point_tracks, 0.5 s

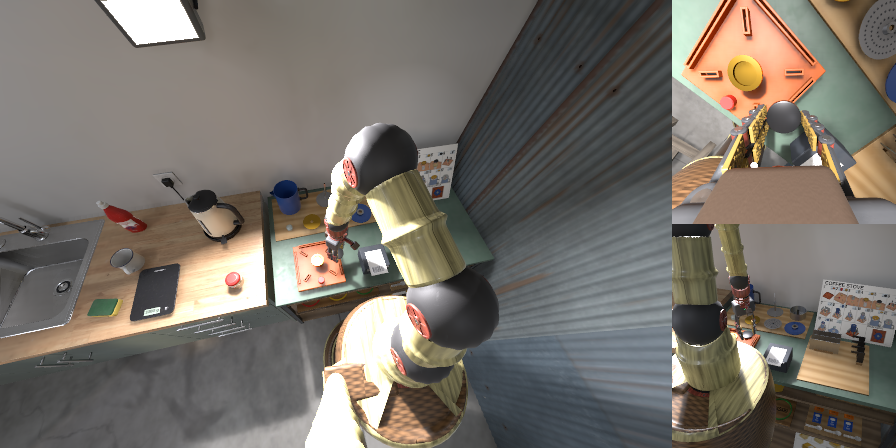R 6 124 985, 1 50 87, 53 -74 42, 54. Base. Camera 1895, 0 -50 -87
0: (336.3, 239.3, 0.881)
1: (332.0, 257.9, 0.970)
2: (340.8, 244.6, 1.001)
base: (0.000, 0.000, 0.000)

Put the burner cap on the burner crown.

0: (313.6, 243.6, 0.879)
1: (312.2, 261.4, 0.968)
2: (319.5, 249.1, 0.997)
